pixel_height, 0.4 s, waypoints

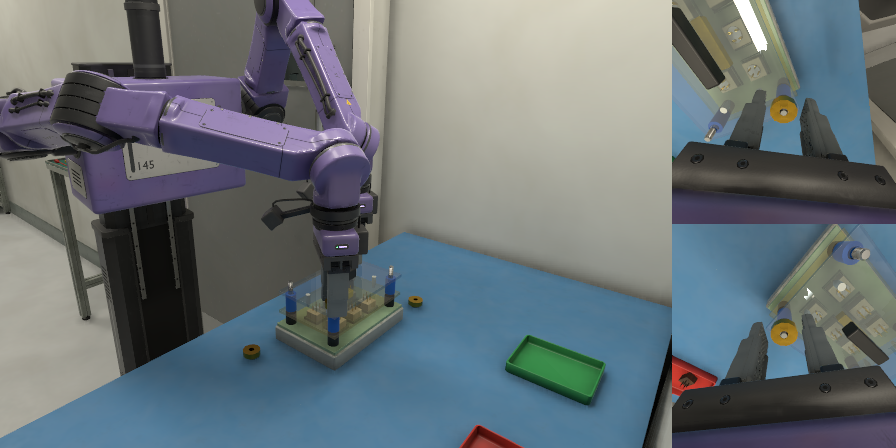R 1 348 608, 0 100 0, -19 0 98, 39. L 30 349 787, 0 100 1, -30 -1 96, 39. Base. Camera 457, 0 35 94, 100 -1 0

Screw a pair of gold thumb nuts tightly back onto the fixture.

R333299109500553500461 L349252107500553500461 B500500500
